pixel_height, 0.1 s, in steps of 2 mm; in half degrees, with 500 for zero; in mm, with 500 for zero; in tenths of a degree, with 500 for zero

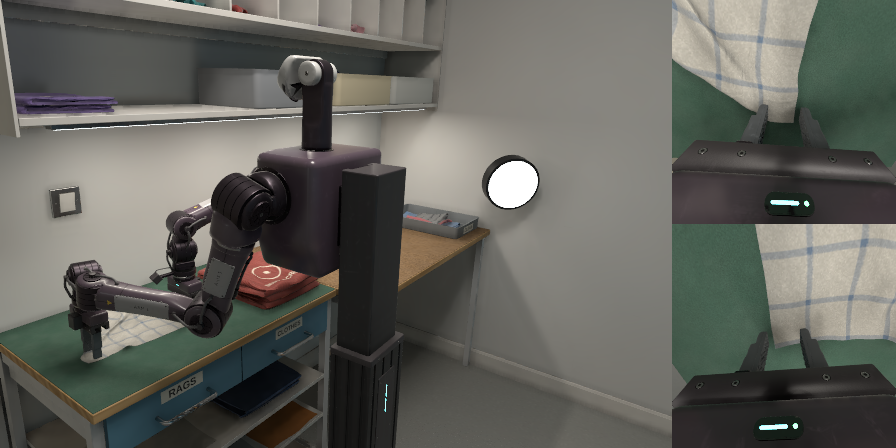R -427 690 1355, -1 100 1, -77 -1 64, 40. L -607 689 1143, -1 100 0, 78 1 -62, 40. Base. Camera 1517, 1 28 96, 100 -3 0

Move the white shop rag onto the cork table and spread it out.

R185317410500500500500 L091352410500500500500 B500500500
